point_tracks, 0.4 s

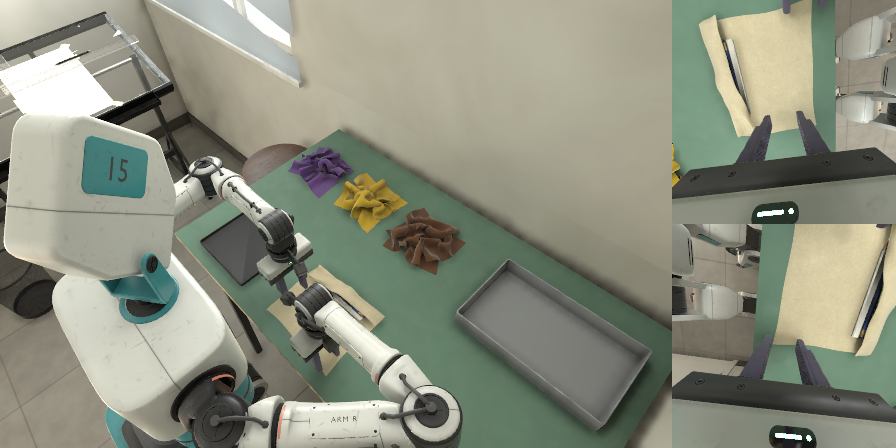R -23 319 1026, 7 64 76, 73 -55 40, 44. L -107 172 1118, 8 64 76, -73 56 -39, 47. Base. Camera 1025, -7 -65 -76
0: (320.5, 334.6, 0.934)
1: (315.3, 366.5, 1.013)
2: (335.2, 348.2, 1.038)
10: (286.0, 262.7, 1.027)
11: (283.9, 297.2, 1.105)
12: (303.6, 281.3, 1.132)
base: (0.000, 0.000, 0.000)

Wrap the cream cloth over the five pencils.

0: (319.9, 335.8, 0.939)
1: (314.8, 367.4, 1.017)
2: (334.6, 349.2, 1.043)
10: (267.2, 269.5, 1.037)
11: (266.1, 303.4, 1.114)
12: (286.1, 287.5, 1.141)
